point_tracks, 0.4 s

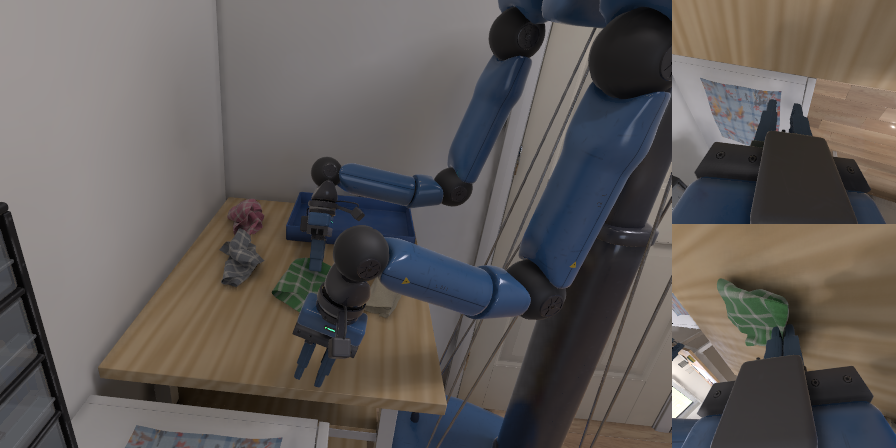R -47 99 1045, -11 99 -5, 10 6 99, 6. L -39 229 687, -32 85 42, 93 36 -2, 22. Base. Camera 583, 6 -90 -44
0: (320.8, 214.5, 1.051)
1: (314.2, 265.1, 1.032)
2: (315.7, 264.8, 1.058)
10: (335.1, 311.2, 0.637)
11: (322.6, 375.6, 0.686)
12: (297.4, 365.6, 0.687)
base: (0.000, 0.000, 0.000)

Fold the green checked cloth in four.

0: (324.6, 210.4, 1.092)
1: (317.6, 258.8, 1.069)
2: (318.9, 258.9, 1.094)
